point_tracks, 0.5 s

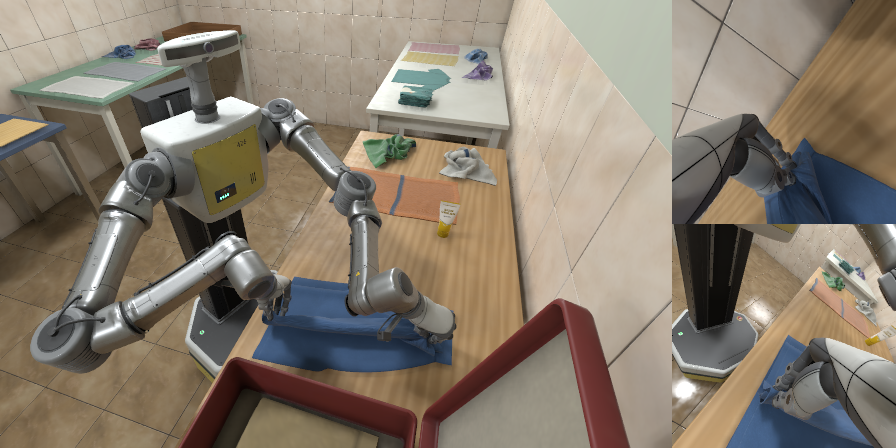R -162 226 911, -5 86 51, 31 -47 83, 0, tips 17 41 135, 26 54 136, 8 54 136, -11 51 131. L 232 273 873, 10 51 85, -95 -19 23, 0, tips 17 -40 135, 25 -54 136, 3 -52 134, -11 -49 131. Base. Camera 834, 0 -77 -64
0: (268.9, 274.5, 0.850)
1: (269.4, 314.3, 0.903)
2: (273.0, 309.0, 0.919)
3: (0.017, 0.041, 0.135)
4: (0.026, 0.054, 0.136)
5: (0.008, 0.054, 0.136)
6: (-0.011, 0.051, 0.131)
10: (436.9, 321.3, 0.770)
11: (425.8, 333.7, 0.875)
12: (434.2, 335.9, 0.870)
13: (0.017, -0.040, 0.135)
14: (0.025, -0.054, 0.136)
15: (0.003, -0.052, 0.134)
16: (-0.011, -0.049, 0.131)
base: (0.000, 0.000, 0.000)

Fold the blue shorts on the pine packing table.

0: (271.3, 247.0, 0.831)
1: (274.9, 284.7, 0.899)
2: (278.3, 279.0, 0.914)
3: (0.023, 0.086, 0.110)
4: (0.018, 0.029, 0.122)
5: (0.005, 0.039, 0.128)
6: (-0.011, 0.051, 0.132)
10: (442.1, 296.0, 0.770)
11: (430.2, 311.3, 0.875)
12: (438.6, 313.4, 0.871)
13: (0.023, -0.084, 0.111)
14: (0.019, -0.029, 0.123)
15: (0.006, -0.041, 0.128)
16: (-0.011, -0.051, 0.132)
